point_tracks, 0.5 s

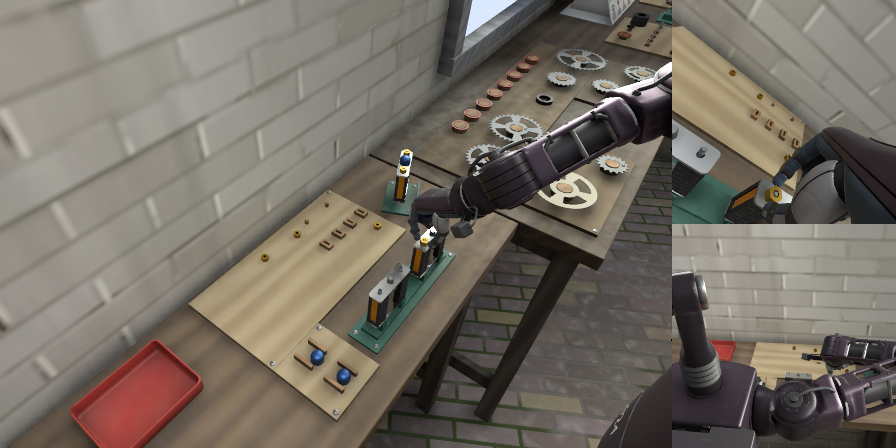R 150 24 781, -1 71 70, -68 -52 52, 8, tips 12 25 104, 16 53 106, 5 38 59, -8 35 52, -18 34 47. Base. Camera 1536, 1 -71 -70
0: (435.8, 181.8, 0.697)
1: (431.0, 241.7, 0.774)
2: (418.0, 232.8, 0.788)
3: (0.012, 0.025, 0.104)
4: (0.016, 0.053, 0.106)
5: (0.005, 0.038, 0.059)
6: (-0.008, 0.035, 0.052)
7: (-0.018, 0.034, 0.047)
base: (0.000, 0.000, 0.000)

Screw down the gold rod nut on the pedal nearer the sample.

0: (436.0, 181.7, 0.696)
1: (429.2, 240.3, 0.775)
2: (419.9, 233.9, 0.786)
3: (0.011, 0.039, 0.103)
4: (0.019, 0.039, 0.104)
6: (-0.009, 0.035, 0.052)
